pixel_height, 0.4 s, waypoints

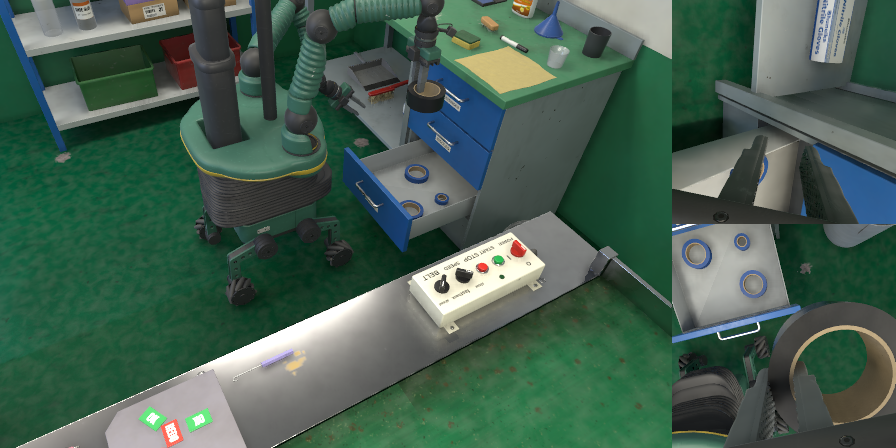R 283 858 1441, 0 100 0, 47 0 -88, 18. L 144 1293 1968, 71 66 24, 63 -75 22, 33. Base. Camera 1567, 2 72 70, 100 -3 0

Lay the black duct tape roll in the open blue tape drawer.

R407102583499500500482 L358108274 B500500500
